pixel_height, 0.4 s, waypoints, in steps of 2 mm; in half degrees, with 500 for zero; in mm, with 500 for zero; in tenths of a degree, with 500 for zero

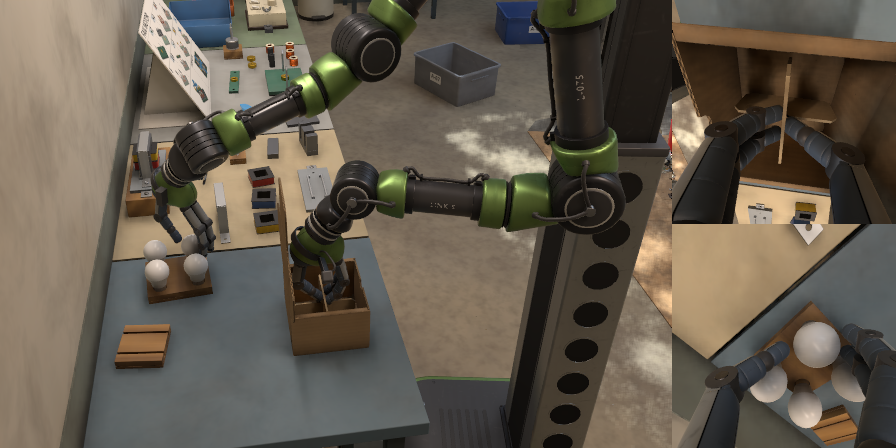R -314 847 1168, -5 100 1, 90 5 -44, 50, tips 0 -3 143, 12 64 147, -12 64 147. L -28 842 992, 6 99 13, -99 8 -14, 0, tips 0 8 145, 12 -8 146, -12 -8 146. Base. Camera 1734, 0 57 82, 100 1 0

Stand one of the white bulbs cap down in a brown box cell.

R178236444500500500486t500510494i500496501m500496501 L322293445t500492497i500508497m500508497
